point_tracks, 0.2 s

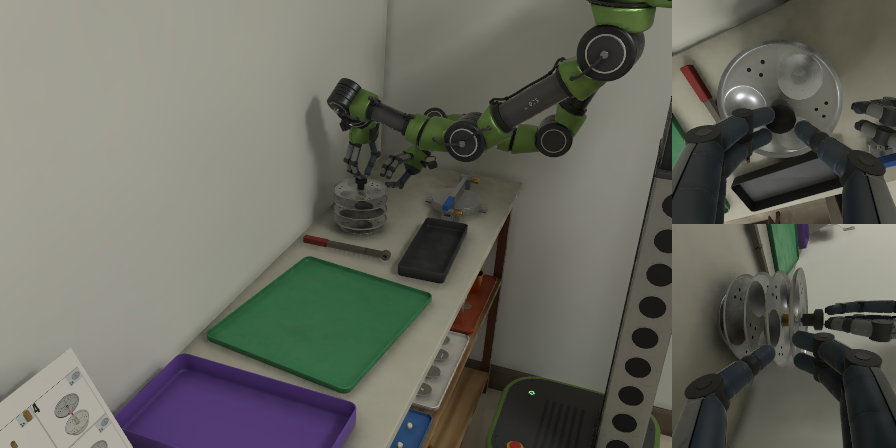R 149 -129 2159, -70 52 -49, -17 -79 -60, 16, tips 0 -17 146, 12 16 146, -12 16 147. L 72 -145 2069, -2 89 45, 76 -28 59, 20, tips 0 19 146, 12 -17 147, -12 -18 147. Base. Camera 964, 2 -89 -45
0: (414.0, 157.8, 2.218)
1: (387.8, 183.0, 2.170)
2: (386.2, 172.8, 2.148)
3: (0.000, -0.017, 0.146)
4: (0.012, 0.016, 0.146)
5: (-0.012, 0.016, 0.147)
10: (362.8, 129.0, 2.015)
11: (366.6, 168.7, 2.080)
12: (355.9, 172.2, 2.057)
13: (0.000, 0.019, 0.146)
14: (0.012, -0.017, 0.147)
15: (-0.012, -0.018, 0.147)
base: (0.000, 0.000, 0.000)

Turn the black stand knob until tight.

0: (414.1, 157.8, 2.218)
1: (387.9, 183.1, 2.170)
2: (386.3, 172.7, 2.148)
4: (0.012, 0.016, 0.147)
5: (-0.012, 0.017, 0.147)
10: (362.3, 129.4, 2.012)
11: (366.1, 169.1, 2.077)
12: (355.5, 172.6, 2.054)
13: (0.000, 0.019, 0.145)
14: (0.012, -0.018, 0.147)
15: (-0.012, -0.017, 0.147)
